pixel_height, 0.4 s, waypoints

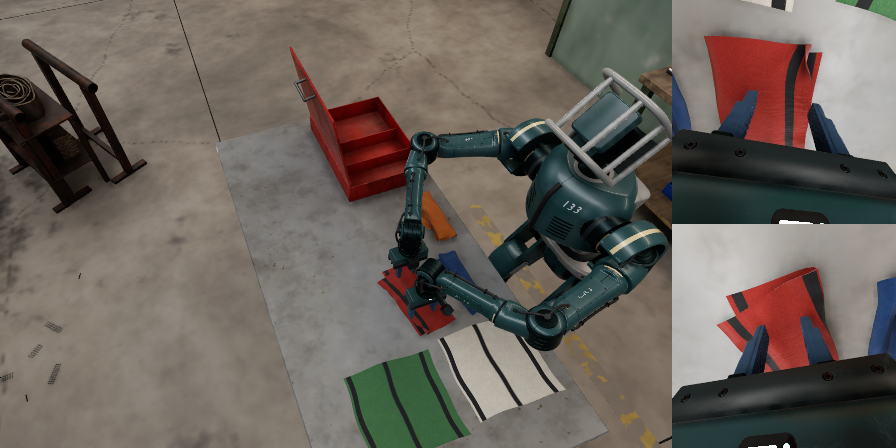R 186 1282 824, 0 100 0, 94 0 34, 39. L 222 1282 685, 0 100 0, -94 0 -33, 62. Base. Camera 1319, -2 78 62, 100 3 0

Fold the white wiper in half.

R407266059500500500493 L428309060500500499484 B500500500
